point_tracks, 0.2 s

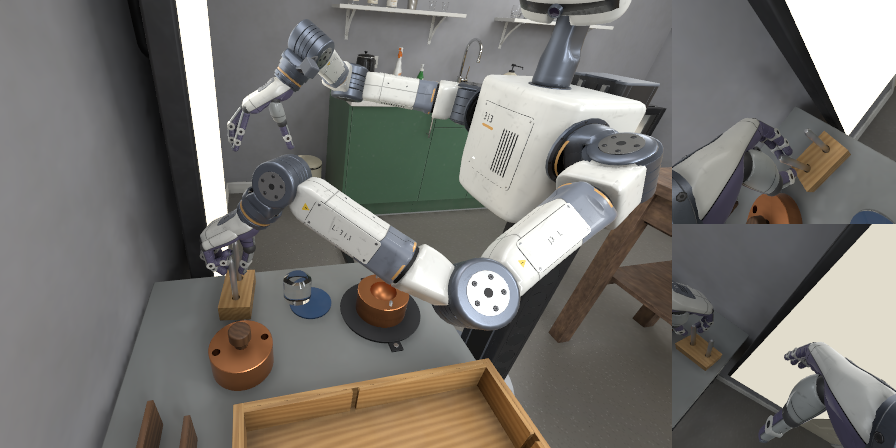R -160 -174 730, -7 84 54, -97 7 -22, 96, tips 15 -12 123, 21 106 124, 4 106 125, -13 107 122, -28 104 102. L -192 79 620, -6 84 54, 99 11 -7, 18, tips 15 -30 125, 23 -63 125, 6 -63 125, -10 -40 66, -21 -39 59. Camera 529, 7 -84 -54
0: (258.9, 85.3, 0.665)
1: (288.6, 143.2, 0.743)
2: (234.5, 143.9, 0.717)
3: (0.015, -0.012, 0.123)
4: (0.021, 0.106, 0.124)
5: (0.004, 0.106, 0.125)
6: (-0.013, 0.107, 0.122)
7: (-0.028, 0.104, 0.102)
10: (224.2, 210.2, 0.556)
11: (242.0, 266.9, 0.619)
12: (222.1, 264.5, 0.622)
13: (0.015, -0.030, 0.125)
14: (0.023, -0.063, 0.125)
15: (0.006, -0.063, 0.125)
16: (-0.010, -0.040, 0.066)
17: (-0.021, -0.039, 0.059)

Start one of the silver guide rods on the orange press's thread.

0: (259.0, 85.3, 0.665)
1: (288.7, 143.2, 0.743)
2: (234.6, 144.0, 0.717)
10: (224.2, 210.0, 0.556)
11: (239.9, 266.5, 0.619)
12: (224.0, 264.6, 0.621)
13: (0.015, -0.036, 0.125)
14: (0.023, -0.059, 0.125)
15: (0.006, -0.059, 0.125)
